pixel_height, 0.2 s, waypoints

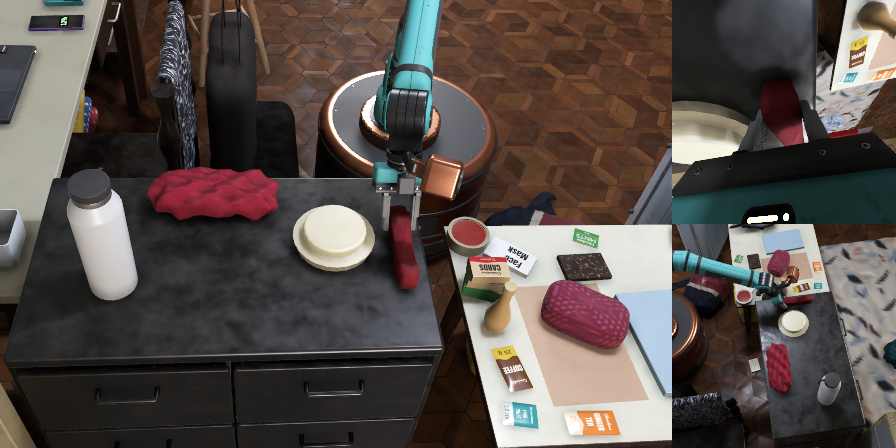R 203 1009 930, 3 91 -41, 100 0 7, 44. Camera 1030, 6 74 67, 100 -8 0

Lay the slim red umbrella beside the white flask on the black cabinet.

R399216041499501500490
